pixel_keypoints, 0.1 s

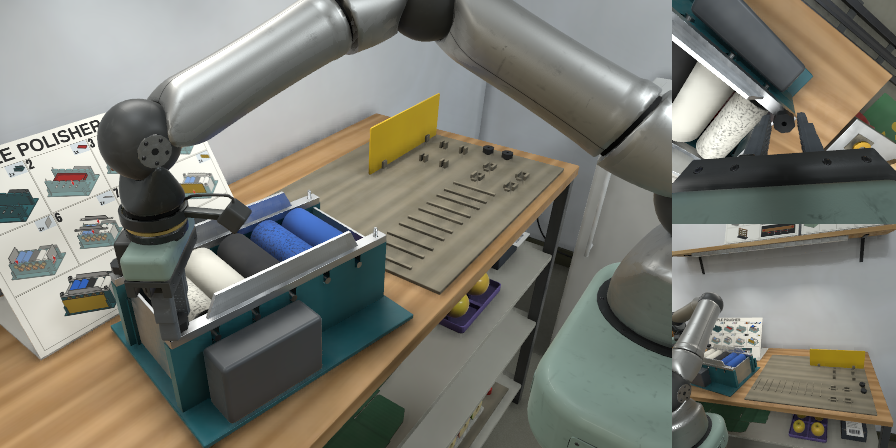R -188 109 659, 0 86 52, -2 52 -86, 33. Base. Camera 1408, 0 -86 -52

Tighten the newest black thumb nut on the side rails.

R323508500345616500333661500
